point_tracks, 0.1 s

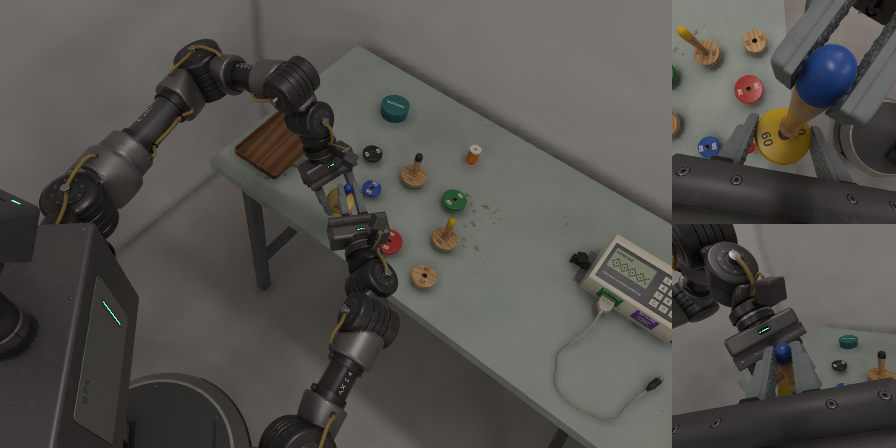R 24 -67 1051, -19 -83 52, 98 -12 16, 18. L 11 -49 1144, 30 74 60, -82 52 -23, 58. Camera 1120, 5 -54 -84
0: (359.9, 241.0, 0.989)
1: (337.7, 190.5, 1.048)
2: (356.5, 188.4, 1.054)
10: (322.6, 154.8, 1.072)
11: (325.1, 209.6, 1.135)
12: (354.8, 191.0, 1.153)

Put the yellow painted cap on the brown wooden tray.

0: (359.0, 240.5, 0.996)
1: (341.5, 190.1, 1.057)
2: (351.3, 189.0, 1.060)
10: (322.5, 154.8, 1.071)
11: (327.0, 208.4, 1.136)
12: (352.9, 192.1, 1.152)
